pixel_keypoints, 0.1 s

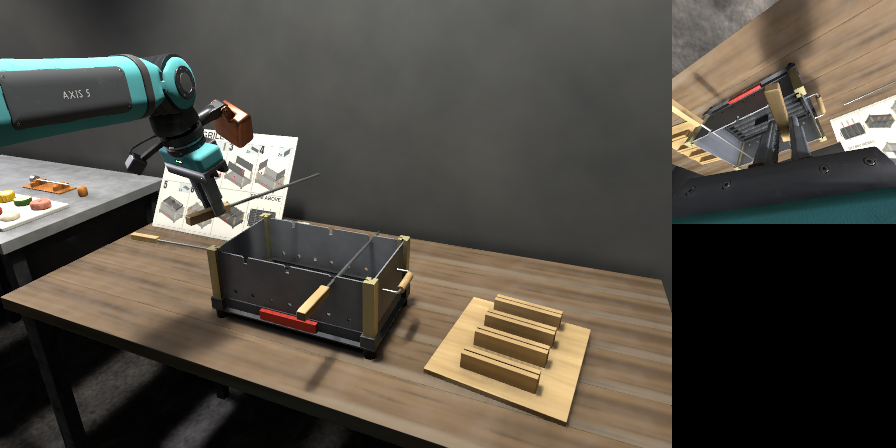R -215 -31 837, 21 78 59, -77 -24 59, 15. Base. Camera 546, -2 -92 -39

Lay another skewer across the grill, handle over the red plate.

R375417465403506477395502465 B500500500
